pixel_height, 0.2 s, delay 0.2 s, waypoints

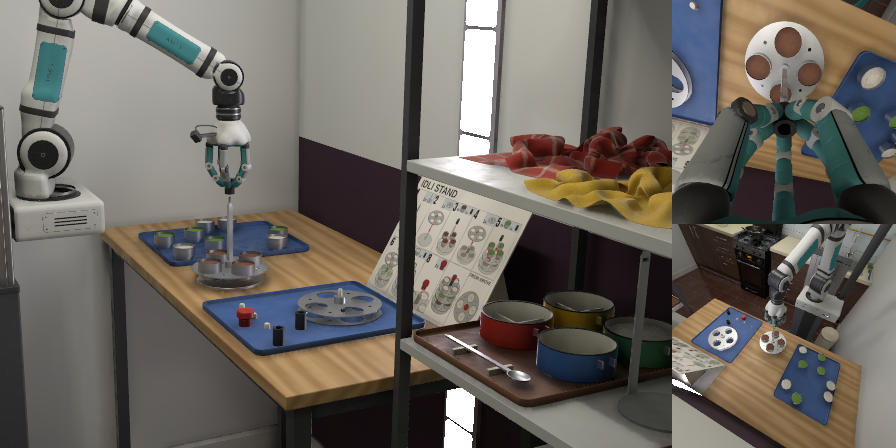R -248 455 2243, 0 100 0, 15 0 99, 19, tips 0 -15 147, 15 -5 146, 11 15 147, -11 15 147, -15 -5 146. Base. Camera 707, 0 24 97, 100 -2 0

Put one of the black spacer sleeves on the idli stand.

R228186238501499501486t500510495i490505494m492488492r508489493l512502493 B500501500
